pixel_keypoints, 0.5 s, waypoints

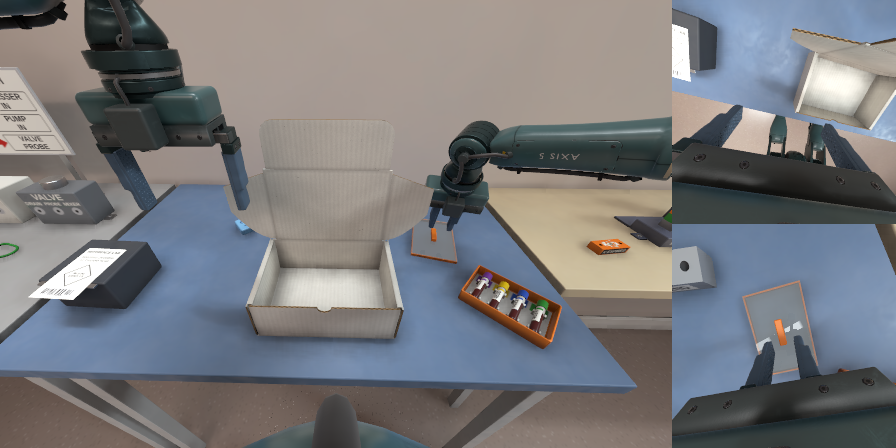R 243 -2 560, 9 60 79, 95 18 -24, 28. L -178 -32 303, 0 80 61, 100 0 0, 110. Base. Head 0 37. Camera 1252, 0 -80 -60

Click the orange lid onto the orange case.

R614450525588501521610506522 L313299499 B500500500 E499500
